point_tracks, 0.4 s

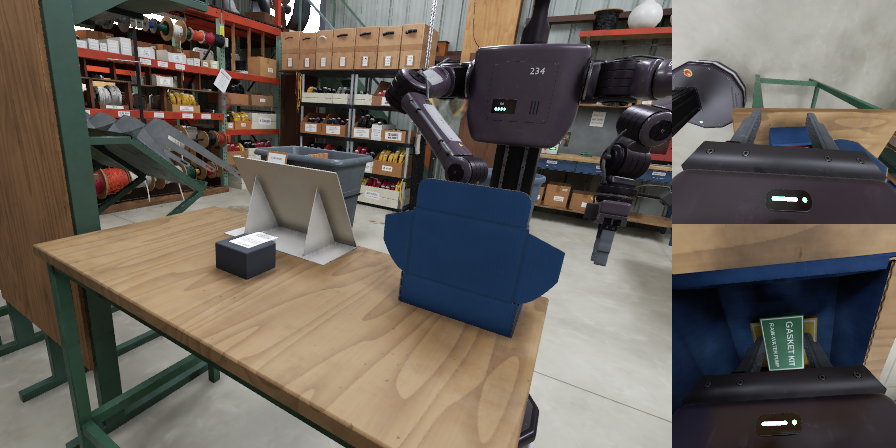R 272 155 908, -6 96 29, 54 -21 82, 54. L 563 73 791, -17 98 11, -51 1 -86, 64. Base. Camera 427, 6 -95 -29
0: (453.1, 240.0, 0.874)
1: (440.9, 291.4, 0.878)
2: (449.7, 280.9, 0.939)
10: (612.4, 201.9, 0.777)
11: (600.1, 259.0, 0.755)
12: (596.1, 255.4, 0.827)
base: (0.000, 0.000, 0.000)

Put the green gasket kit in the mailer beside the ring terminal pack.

0: (453.3, 240.2, 0.874)
1: (440.4, 292.3, 0.874)
2: (450.5, 280.4, 0.942)
10: (612.4, 202.1, 0.777)
11: (600.1, 259.2, 0.755)
12: (596.0, 255.6, 0.827)
